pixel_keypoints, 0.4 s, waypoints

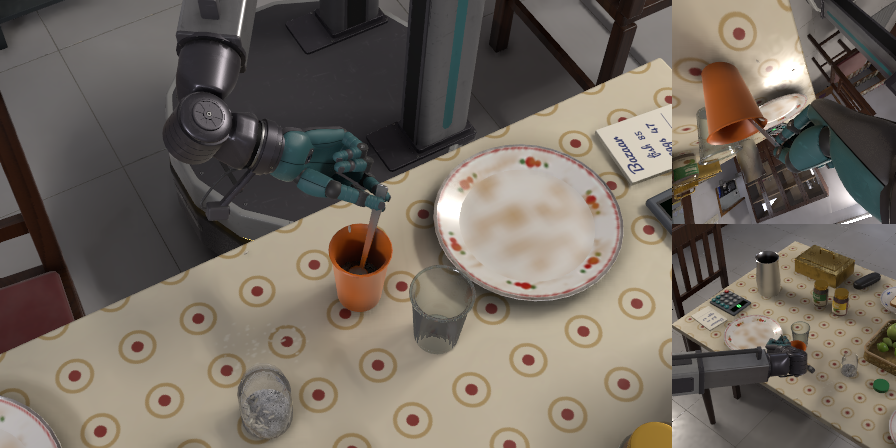R 48 -28 1344, 85 46 -24, 37 -22 90, 0, tips 15 42 122, 23 55 121, 7 52 123, -8 29 64, -17 31 57. Camera 1243, 0 -56 -83

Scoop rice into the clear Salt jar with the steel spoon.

R455397500t503542469i498487495m496474481r500500498l501500501
